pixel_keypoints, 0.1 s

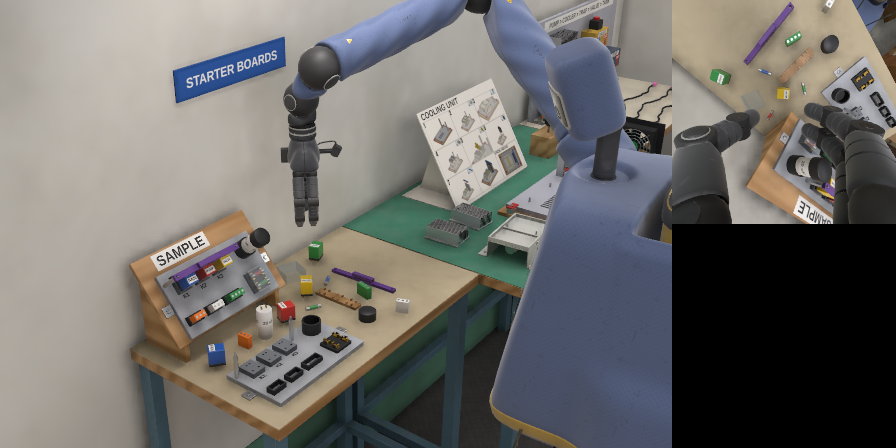R -69 -30 1958, 2 90 43, 9 42 -90, 57, tips 0 -44 177, 15 36 178, -15 36 178. Camera 1069, -1 -89 -45

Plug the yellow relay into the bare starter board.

R467446516467509513469527517t500508498i500493499m500492499
